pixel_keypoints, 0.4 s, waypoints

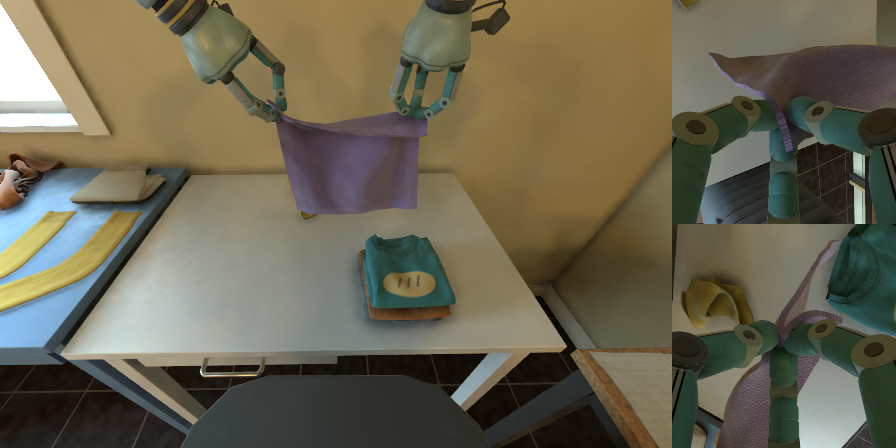R 132 -189 446, 0 48 88, -17 87 -47, 3, tips 0 -12 145, 7 4 143, -7 4 143. L -102 -190 446, 51 43 75, 72 -68 -9, 3, tips 0 11 145, 7 -5 144, -8 -5 145. Base. Head 0 41. Camera 1305, 0 -75 -66

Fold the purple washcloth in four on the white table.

R602210504578324500578335506t500510495i490495494m510494494 L378228503443323503435335502t500495498i493504496m508505495 B428589500 E500500
